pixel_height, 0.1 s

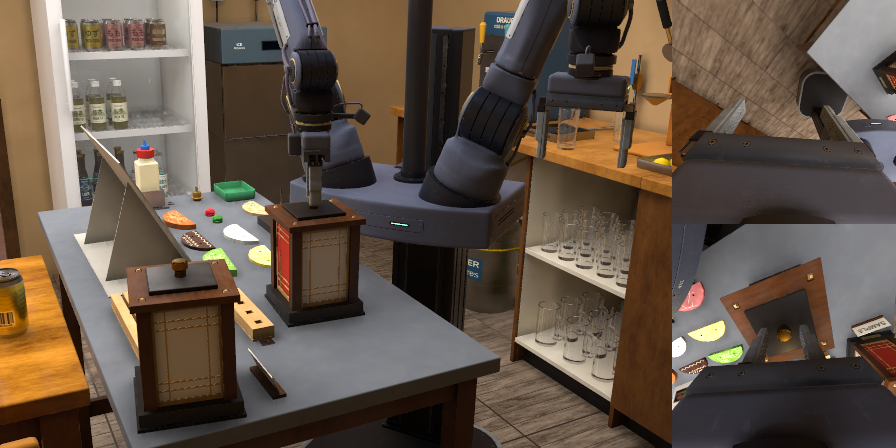R -37 366 1302, 0 100 -2, 14 -2 -99, 44. L 379 247 1123, 0 100 0, -88 0 48, 110. Base. Camera 584, 0 31 95, 100 -1 0

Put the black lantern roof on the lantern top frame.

R313175255500501500536 L580154337500500500500 B500500500
